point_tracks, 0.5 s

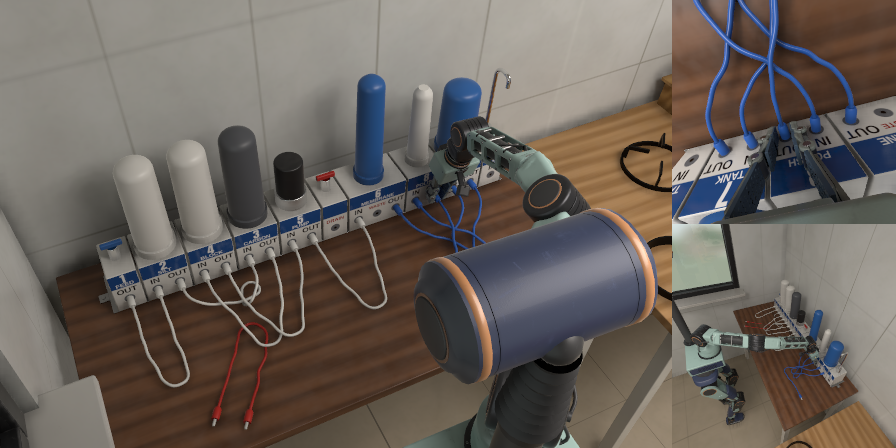R 257 -77 1753, -12 43 90, -91 31 -27, 22. Base. Camera 1298, -1 -68 -74
0: (449.2, 169.3, 1.645)
1: (443.6, 190.3, 1.758)
2: (429.1, 195.3, 1.747)
base: (0.000, 0.000, 0.000)

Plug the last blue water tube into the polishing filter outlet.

0: (450.2, 170.0, 1.643)
1: (445.1, 190.8, 1.756)
2: (429.4, 196.1, 1.744)
